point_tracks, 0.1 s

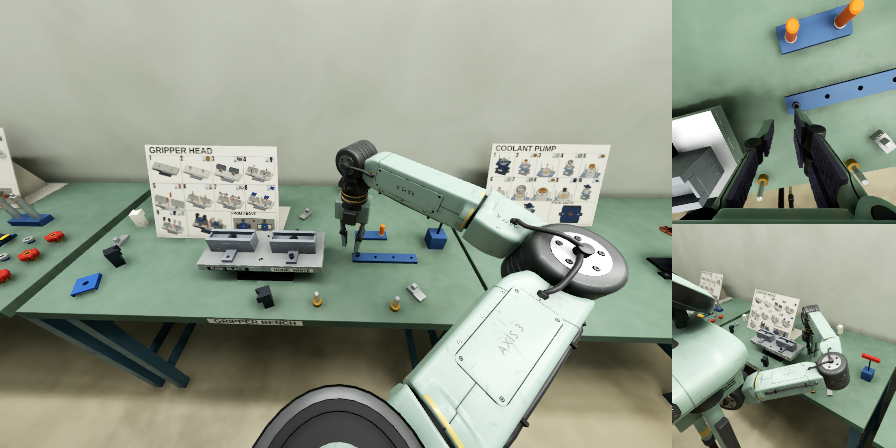R 43 49 637, 0 75 66, 96 19 -21, 25. Base. Head 1 41. Camera 539, 0 -76 -65
0: (352.6, 206.3, 0.558)
1: (342.5, 238.6, 0.641)
2: (358.1, 241.9, 0.632)
base: (0.000, 0.000, 0.000)
head: (0.025, 0.714)

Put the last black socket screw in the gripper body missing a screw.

0: (358.9, 211.8, 0.579)
1: (348.4, 242.4, 0.662)
2: (363.5, 245.6, 0.652)
